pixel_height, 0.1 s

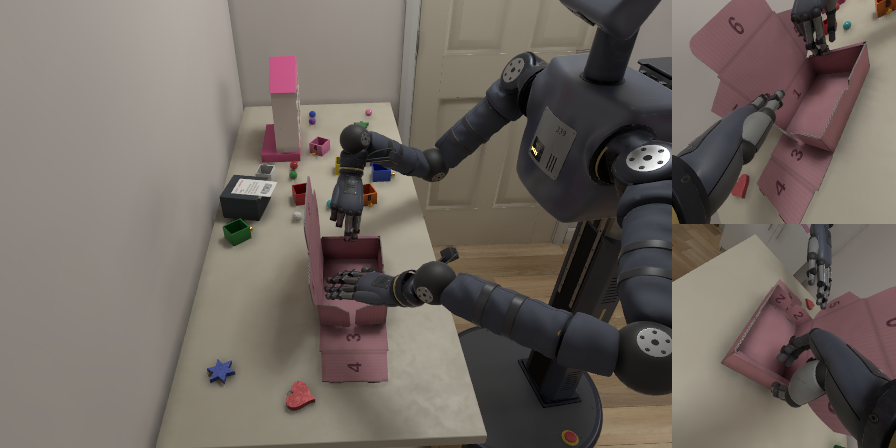R 22 755 938, -12 99 0, -5 -1 -100, 32, tips 14 24 124, 24 71 125, 7 71 125, -10 42 62, -21 39 57. L 61 758 680, -11 99 12, 78 16 -60, 29, tips 56 -104 74, 27 -143 97, 4 -154 102, -17 -142 101, -40 -122 86. Base. Camera 849, -1 62 79, 100 2 0

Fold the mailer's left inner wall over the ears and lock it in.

R349231107501512496504t500498500i500502500m500501500r500500502l501500502 L372319088492483501499t500500500i500500500m500500500r499497496l499500500 B500500500
